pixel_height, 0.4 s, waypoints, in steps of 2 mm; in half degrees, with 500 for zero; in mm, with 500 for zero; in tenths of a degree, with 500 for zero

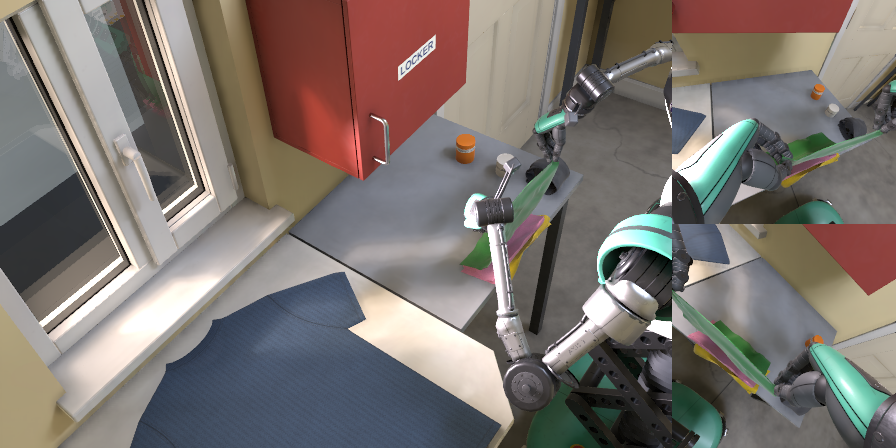R 404 1168 1251, 18 97 -15, -83 23 51, 0, tips 15 41 125, 21 52 126, 4 47 125, -12 47 122, -27 49 109. L 256 1172 1079, 58 75 31, 68 -24 -69, 0, tips 15 -42 122, 21 -55 125, 4 -56 124, -12 -52 122, -28 -54 109. Base. Camera 2169, -7 73 68, 100 9 0

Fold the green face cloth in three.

R554154504499500499500t501513496i500491497m500497499r500500500l500500500 L500212502t502498499i500502498m500500500r500500500l500500500 B500500500
